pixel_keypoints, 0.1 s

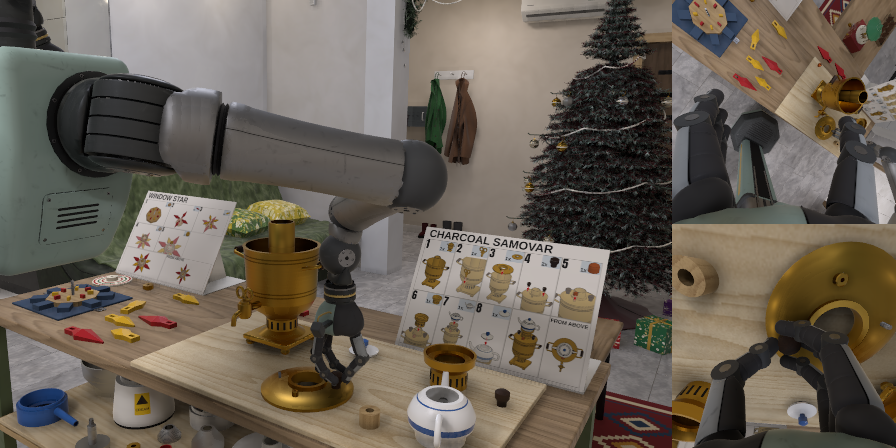R 6 284 1095, -1 99 17, -92 -7 39, 20, tips 0 -14 143, 23 0 141, 0 24 148, -23 1 141. L -560 -236 1237, 28 83 48, 96 -28 -6, 126, tips 0 76 145, 23 -74 147, 0 -74 147, -23 -74 147. Base. Camera 536, 1 -98 -19

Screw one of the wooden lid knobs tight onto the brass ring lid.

R502633497505726496497719499t500520489i500501500m500470489r500500500 L210253500 B500500500
